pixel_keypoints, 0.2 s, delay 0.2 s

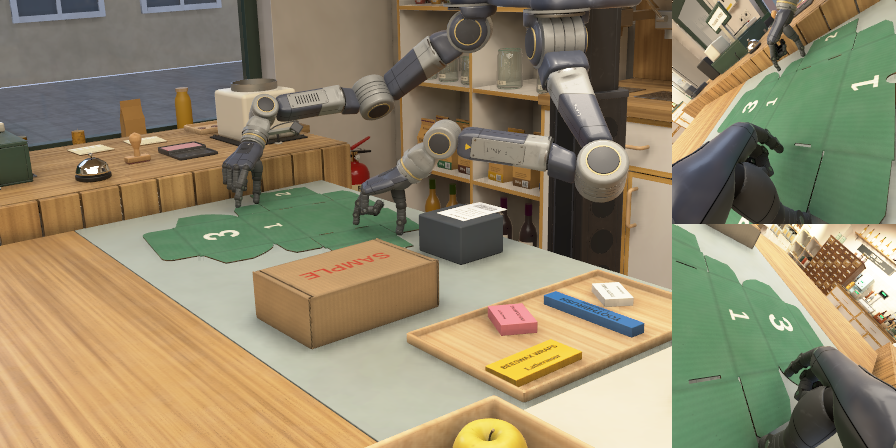R -208 -56 2034, -2 99 13, -37 11 -92, 53, tips 14 0 124, 15 93 125, 6 44 74, -10 40 66, -21 39 60. L 86 0 1799, -11 93 34, 92 22 -31, 55, tips 16 1 124, 15 -93 125, 6 -44 74, -10 -40 66, -22 -39 60. Base. Camera 1338, -5 -96 -28

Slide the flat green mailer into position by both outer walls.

R427385503434459501418462506t501500500i500500500m500500500r500500500l500500500 L545422480553511480523499484t498498500i500500500m500500500r500500499l501500499 B500500500
